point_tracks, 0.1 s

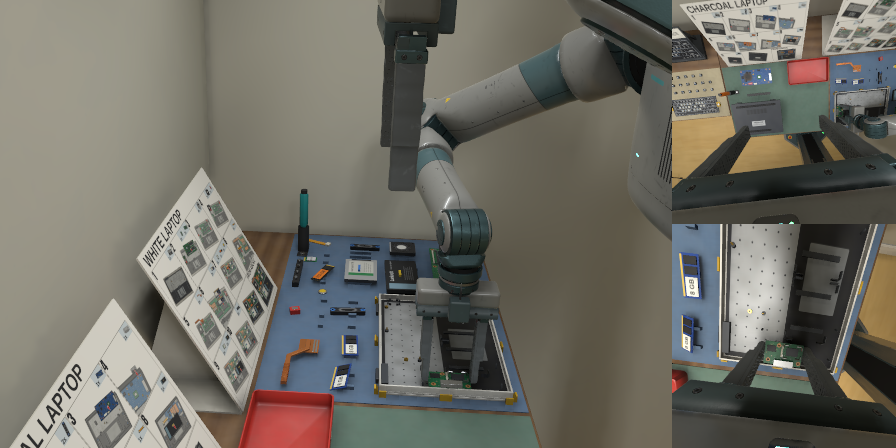R 190 250 1245, -3 92 39, 100 5 -3, 70. L 61 -70 745, -3 92 39, 0 -39 92, 128. Base. Camera 736, 3 -92 -39
0: (454.7, 309.0, 1.198)
1: (421.5, 370.0, 1.246)
2: (475.0, 372.8, 1.243)
10: (403.6, 32.1, 0.698)
11: (391.0, 133.4, 0.813)
12: (401.7, 178.3, 0.677)
base: (0.000, 0.000, 0.000)

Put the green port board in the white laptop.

0: (454.3, 311.9, 1.201)
1: (422.1, 372.7, 1.249)
2: (473.5, 375.4, 1.246)
10: (403.5, 32.0, 0.698)
11: (391.0, 133.4, 0.813)
12: (401.7, 178.2, 0.677)
